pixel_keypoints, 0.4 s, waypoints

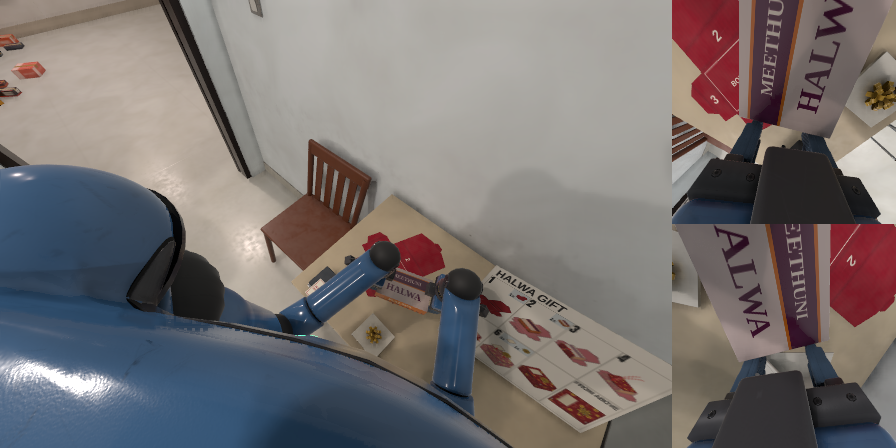R 303 235 751, 6 43 90, 37 -85 38, 56. L 130 175 791, 5 43 90, -38 84 -38, 56. Base. Camera 866, 0 -54 -84

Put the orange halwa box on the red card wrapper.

R608600498592626501597595496 L544564495536598493544561498 B503501499
